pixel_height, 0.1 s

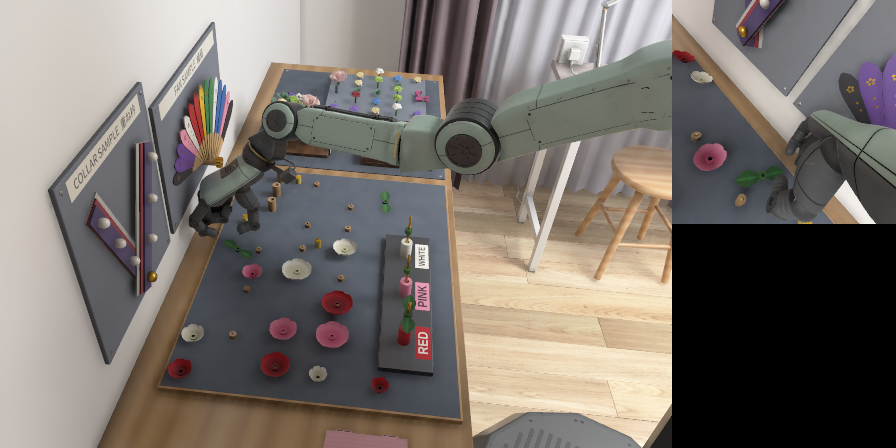R -188 771 908, 0 100 -4, -97 -1 -22, 21, tips 22 28 129, 23 85 131, 8 53 89, -13 49 80. Base. Camera 809, 2 63 78, 100 -4 0

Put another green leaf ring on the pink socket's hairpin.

R227236033500500500501t500499500m500500499r500500500 B500500500
